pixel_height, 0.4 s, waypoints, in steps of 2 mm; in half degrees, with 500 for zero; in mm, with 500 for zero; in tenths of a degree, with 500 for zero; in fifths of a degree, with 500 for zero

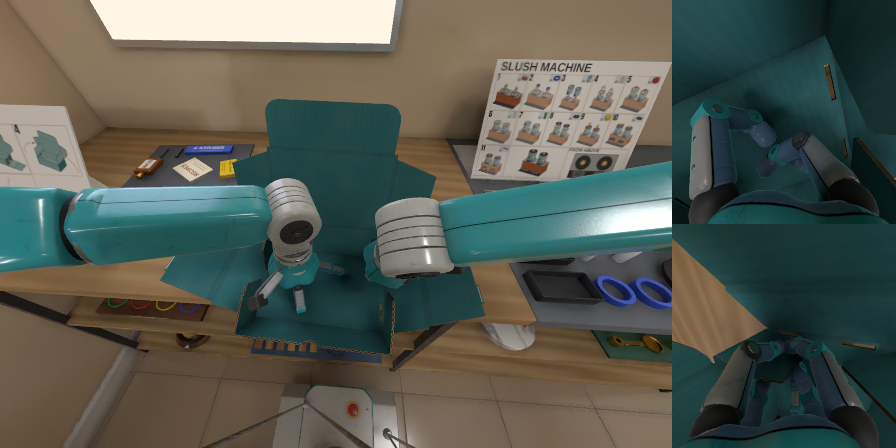R 91 378 220, 7 92 39, -80 28 -52, 1, tips 0 -7 122, 7 0 122, 0 7 123, -7 0 122. L -80 425 198, -10 100 -2, -96 -10 -28, 68, tips 0 -24 85, 19 0 91, 0 -105 99, -19 0 91. Base. Head 4 49. Camera 1222, 0 76 65, 100 0 0

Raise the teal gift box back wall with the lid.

R381273413494502501499t500516489i478500485m500476483r521499485 L293289395497500508485t500500501i500500501m500511512r500500500 B501500500 E501499
